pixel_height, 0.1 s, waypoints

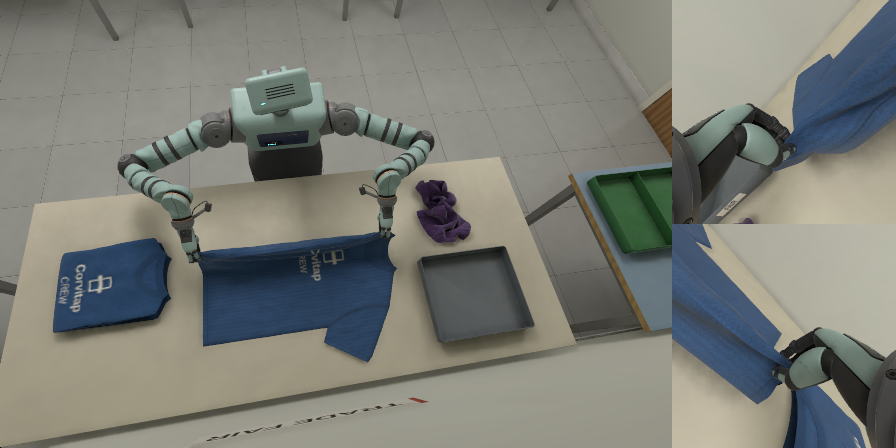R -388 1081 348, 2 99 -16, 15 -16 -98, 0, tips 15 37 102, 18 51 106, 2 49 105. L 229 1082 445, 2 99 -15, -15 16 98, 1, tips 14 -36 102, 18 -50 105, 4 -50 105. Base. Camera 1202, 6 92 40, 100 -6 0

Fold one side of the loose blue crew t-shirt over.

R200247091499500500499t502526485i498476488m501490495 L377225091499500499499t503474485i499522489m500511495 B500500500
